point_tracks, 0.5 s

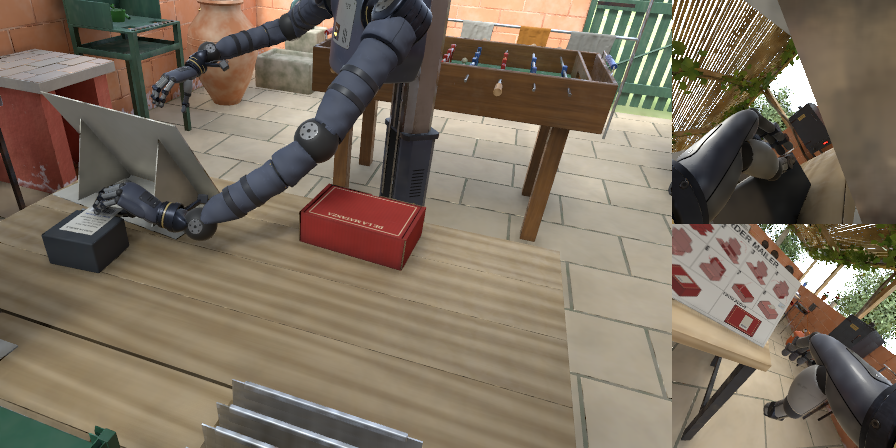R -516 -372 1541, -30 94 17, -51 0 -86, 77, tips 15 1 124, 21 93 126, 4 93 125, -13 93 122, -27 93 108. L -512 -36 1094, -90 29 32, 40 81 42, 5, tips 15 -36 124, 21 -56 126, 4 -56 125, -13 -56 122, -28 -57 109. Base. Camera 1422, 5 -85 -52
0: (180.8, 67.2, 1.520)
1: (183.6, 108.2, 1.583)
2: (158.9, 101.7, 1.499)
3: (0.015, 0.001, 0.124)
4: (0.021, 0.093, 0.126)
5: (0.004, 0.093, 0.125)
6: (-0.013, 0.093, 0.122)
7: (-0.027, 0.093, 0.108)
10: (148.6, 190.3, 1.056)
11: (110.0, 211.4, 1.100)
12: (103.2, 202.0, 1.089)
13: (0.015, -0.036, 0.124)
14: (0.021, -0.056, 0.126)
15: (0.004, -0.056, 0.125)
16: (-0.013, -0.056, 0.122)
17: (-0.028, -0.057, 0.109)
base: (0.000, 0.000, 0.000)

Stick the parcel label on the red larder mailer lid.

6: (-0.012, 0.094, 0.122)
7: (-0.028, 0.095, 0.107)
10: (148.6, 190.3, 1.056)
11: (109.3, 210.4, 1.098)
12: (103.9, 203.1, 1.090)
13: (0.017, -0.053, 0.118)
14: (0.021, -0.045, 0.122)
15: (0.004, -0.049, 0.123)
16: (-0.013, -0.047, 0.122)
17: (-0.028, -0.049, 0.109)
